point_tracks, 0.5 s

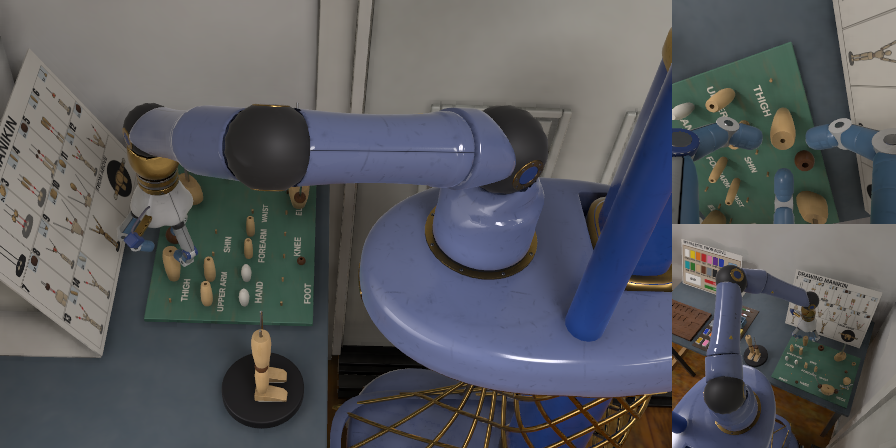R -266 36 1384, -5 66 75, -67 -58 47, 42, tips 0 -29 132, 25 15 132, -25 14 132. Base. Camera 1160, 5 -66 -75
0: (159.7, 194.3, 1.294)
1: (179.1, 257.6, 1.370)
2: (156.4, 234.5, 1.399)
3: (0.000, -0.029, 0.132)
4: (0.025, 0.015, 0.132)
5: (-0.025, 0.014, 0.132)
base: (0.000, 0.000, 0.000)

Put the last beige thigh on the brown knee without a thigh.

0: (161.8, 207.3, 1.317)
1: (178.6, 266.1, 1.396)
2: (161.5, 248.2, 1.419)
3: (0.000, -0.023, 0.132)
4: (0.018, 0.011, 0.132)
5: (-0.018, 0.011, 0.132)
